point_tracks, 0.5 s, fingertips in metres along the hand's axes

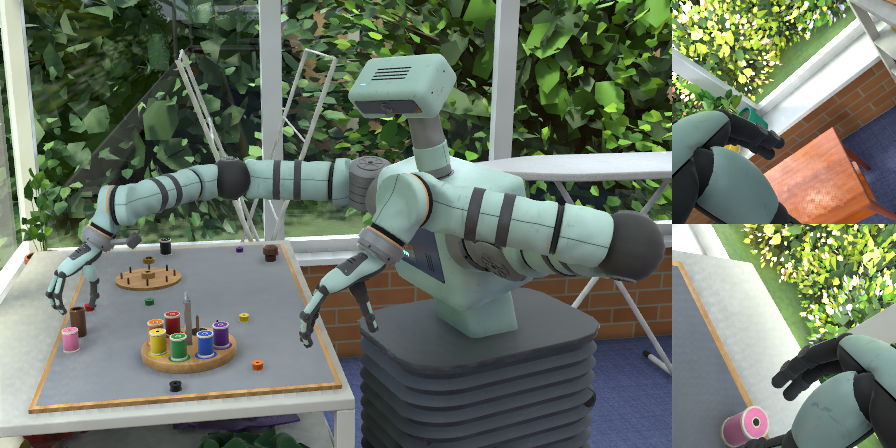R -485 152 1514, 1 97 24, -83 14 -53, 43, tips 13 12 105, 20 67 105, 5 67 105. L 5 147 1102, 0 97 25, 92 -10 39, 81, tips 13 10 103, 18 -89 104, 3 -90 105. Base. Camera 634, 0 -97 -25
0: (70.6, 242.2, 1.485)
1: (93.0, 300.6, 1.531)
2: (59.4, 307.2, 1.498)
3 thumb: (0.013, 0.012, 0.105)
4 index: (0.020, 0.067, 0.105)
5 middle: (0.005, 0.067, 0.105)
10: (339.1, 245.9, 1.072)
11: (372.1, 324.7, 1.122)
12: (304.8, 336.0, 1.083)
13 thumb: (0.013, 0.010, 0.103)
14 index: (0.018, -0.089, 0.104)
15 middle: (0.003, -0.090, 0.105)
base: (0.000, 0.000, 0.000)

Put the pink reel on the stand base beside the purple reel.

0: (61.6, 253.2, 1.489)
1: (84.5, 311.7, 1.533)
2: (49.6, 316.6, 1.508)
3 thumb: (0.013, 0.011, 0.105)
10: (339.2, 245.9, 1.072)
11: (372.2, 324.7, 1.122)
12: (304.9, 336.0, 1.083)
